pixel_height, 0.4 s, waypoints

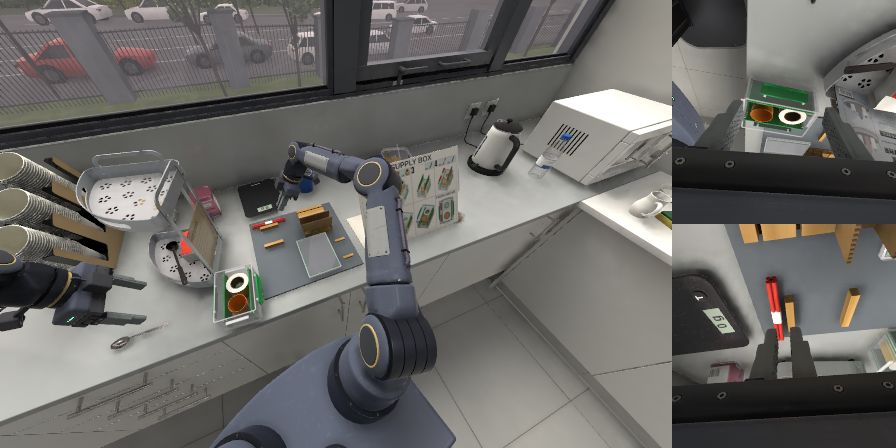R -208 593 610, -44 88 -17, 36 0 -93, 12. L -449 502 204, 37 91 20, -48 0 88, 80. Base. Head -35 49. Camera 697, 0 75 66, 100 0 0

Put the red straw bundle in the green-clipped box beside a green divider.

R283217025500501500524 L137300195 B500500500
